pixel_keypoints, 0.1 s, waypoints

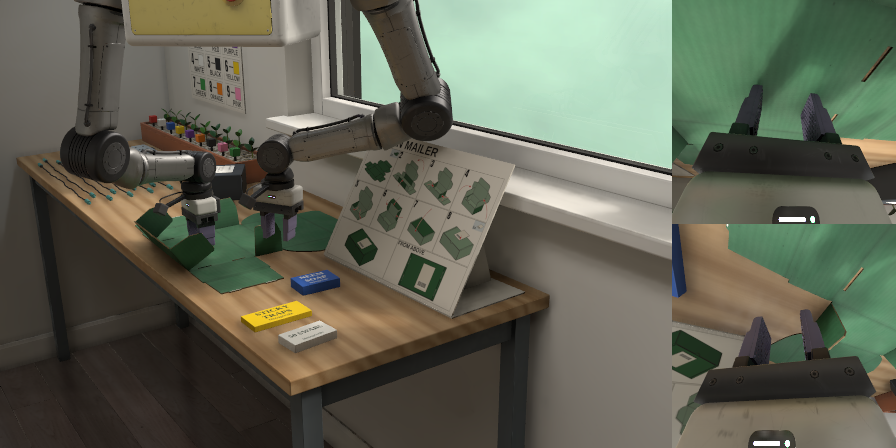R -123 17 1770, 0 95 32, -91 -13 39, 39. L -316 33 1931, 3 95 31, -52 -25 82, 49. Base. Camera 1421, -3 -95 -31

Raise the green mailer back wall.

R445426503467509508419506494 L360450500359518502372530499 B499499500
